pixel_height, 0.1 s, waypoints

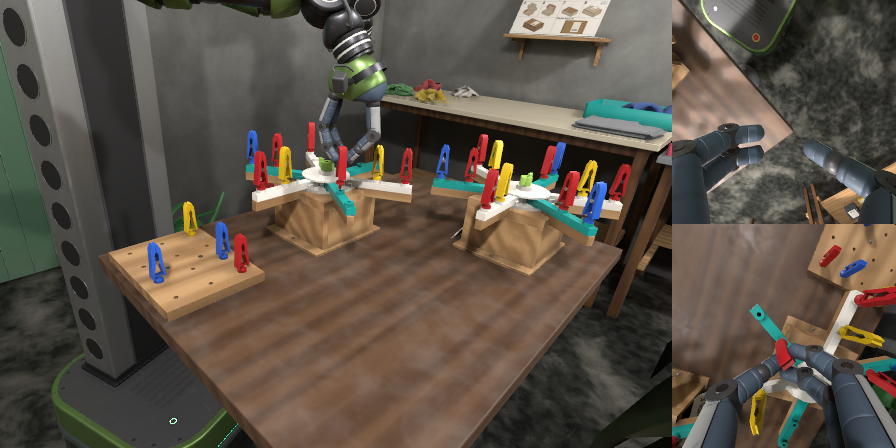R 24 183 671, -11 99 -3, -95 -10 31, 0, tips 0 -9 145, 12 13 147, -12 2 144. L 57 148 1130, 0 100 0, -1 0 100, 37, tips 0 28 130, 12 -27 131, -12 -26 131. Base. Camera 354, 2 42 91, 100 -5 0

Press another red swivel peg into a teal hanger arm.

R344157163500500500500t500507497i500487495m500499500 L354093206500501500501t500500500i500500500m500500500 B500500500
